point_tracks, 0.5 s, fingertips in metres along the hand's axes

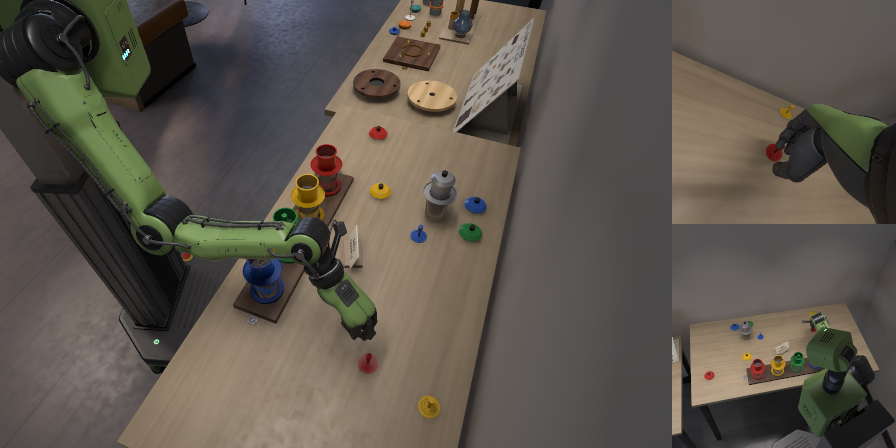R 38 200 881, 0 64 77, 74 52 -43, 20, tips 15 29 124, 24 64 126, 6 64 125, -10 40 66. Base. Camera 900, 0 -64 -77
0: (356.4, 291.7, 0.788)
1: (346.7, 316.5, 0.889)
2: (361.6, 328.8, 0.872)
3 thumb: (0.015, 0.029, 0.124)
4 index: (0.024, 0.064, 0.126)
5 middle: (0.006, 0.064, 0.125)
6 ring: (-0.010, 0.040, 0.066)
base: (0.000, 0.000, 0.000)

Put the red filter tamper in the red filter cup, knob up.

0: (371.7, 319.3, 0.774)
1: (360.6, 341.1, 0.875)
2: (375.7, 354.3, 0.858)
3 thumb: (0.015, 0.030, 0.124)
6 ring: (-0.010, 0.040, 0.065)
